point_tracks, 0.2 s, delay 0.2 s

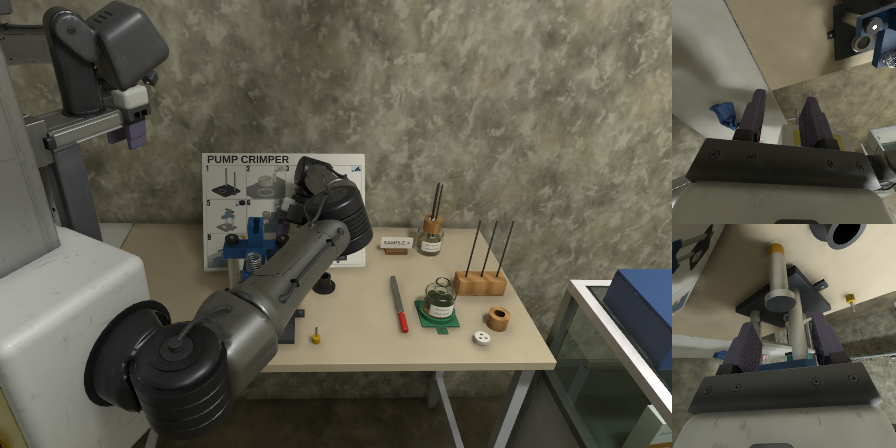R -101 49 1139, -27 96 7, 90 28 -35, 60. L -407 -167 927, -6 85 52, 90 27 -35, 42. Base. Camera 763, 6 -85 -52
0: (306.1, 194.9, 1.130)
1: (278.4, 238.5, 1.153)
2: (307.4, 248.2, 1.125)
10: (114.6, 74.5, 0.864)
11: (137.9, 140.5, 0.916)
12: (114.3, 133.7, 0.937)
base: (0.000, 0.000, 0.000)

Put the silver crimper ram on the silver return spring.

0: (305.7, 208.4, 1.149)
1: (278.5, 251.0, 1.171)
2: (306.9, 260.9, 1.143)
10: (114.3, 74.5, 0.864)
11: (137.6, 140.4, 0.916)
12: (114.1, 133.7, 0.937)
